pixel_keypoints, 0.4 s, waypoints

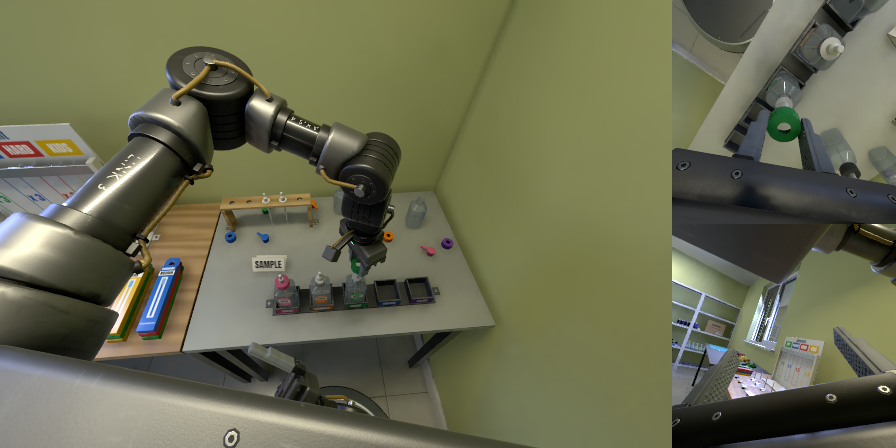R -154 246 383, -82 -53 -22, 52 -85 9, 110. L 54 95 598, 0 63 77, -48 -68 56, 34. Base. Head 9 51. Camera 715, 0 -64 -77

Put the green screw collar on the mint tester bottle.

R465783500 L526519520517552513527575520 B500500499
